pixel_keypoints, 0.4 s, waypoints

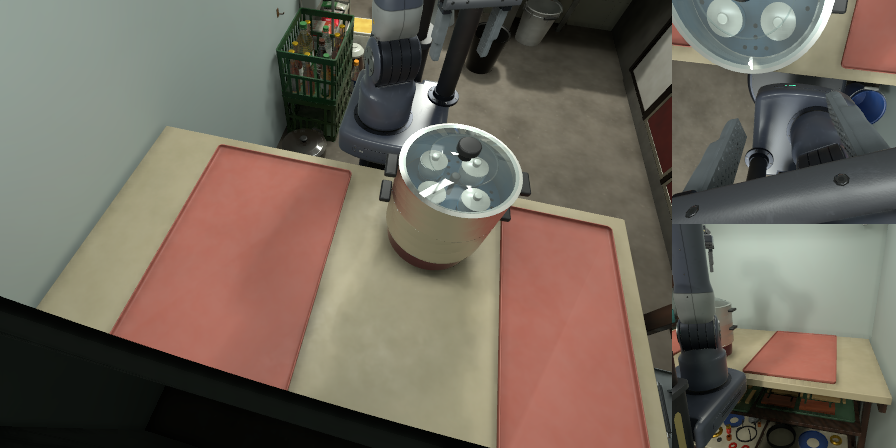R 197 -278 557, -2 52 85, -99 13 -10, 70. Base. Camera 738, 1 -52 -86

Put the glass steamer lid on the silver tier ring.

done
